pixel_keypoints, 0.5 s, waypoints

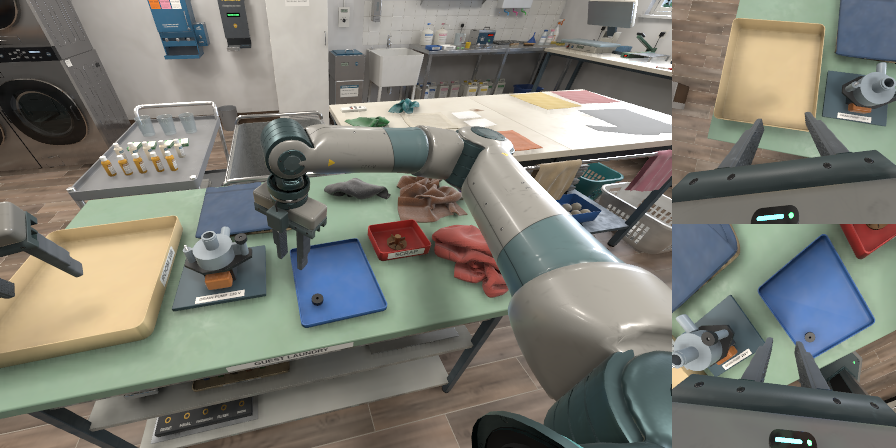R -94 71 591, -8 71 70, 86 41 -31, 41. L -474 87 443, -20 47 86, 88 -31 37, 77. Base. Head -25 40. Camera 561, 0 -77 -64

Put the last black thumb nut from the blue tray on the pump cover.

R478533552467584531492597535 L141535500 B500500500
